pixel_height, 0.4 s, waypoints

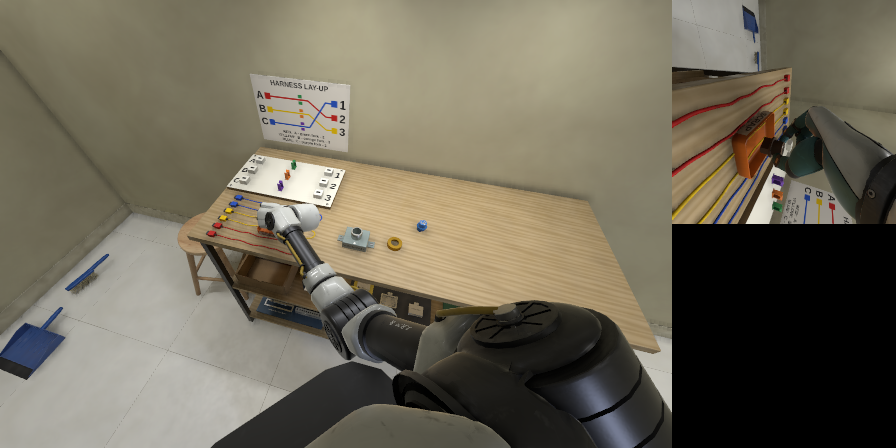R -204 652 600, -8 65 76, -99 0 -10, 8, tips 16 31 124, 16 65 125, 6 45 62, -10 43 56, -22 42 50. Base. Head -31 48. Camera 714, 0 75 66, 100 0 0

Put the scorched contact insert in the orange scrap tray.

R275221040501500501492t502514495i502485495m500500500r500500500l500500500 B500500500 E500500
